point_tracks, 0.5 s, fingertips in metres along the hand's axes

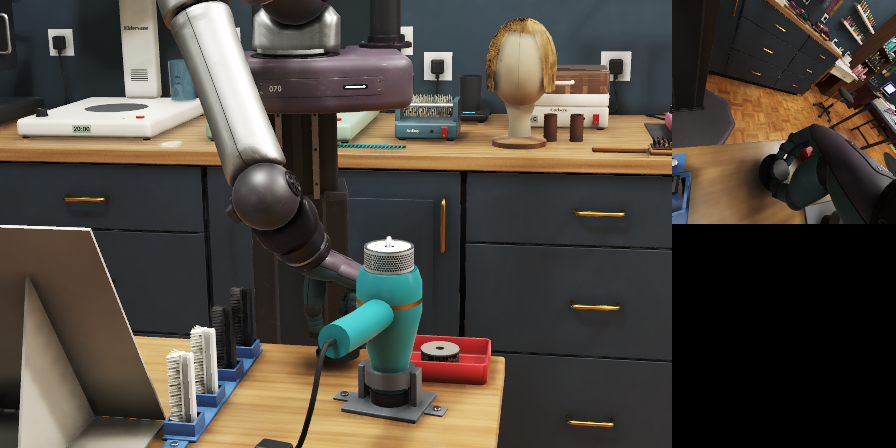R 4 146 1289, 2 97 25, 78 -17 60, 26, tips 15 24 124, 24 66 125, 6 65 125, -10 41 57, -22 41 52. Base. Camera 497, -2 -97 -25
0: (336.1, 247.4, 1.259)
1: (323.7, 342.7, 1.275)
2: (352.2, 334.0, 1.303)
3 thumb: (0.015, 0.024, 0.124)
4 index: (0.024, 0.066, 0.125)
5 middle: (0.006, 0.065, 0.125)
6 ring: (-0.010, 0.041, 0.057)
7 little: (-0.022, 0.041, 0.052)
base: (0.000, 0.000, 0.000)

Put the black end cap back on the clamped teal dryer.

0: (339.0, 164.9, 1.221)
1: (332.4, 263.5, 1.239)
2: (349.4, 257.8, 1.262)
3 thumb: (0.017, 0.043, 0.119)
4 index: (0.022, 0.055, 0.122)
5 middle: (0.006, 0.056, 0.121)
6 ring: (-0.010, 0.043, 0.056)
7 little: (-0.021, 0.041, 0.051)
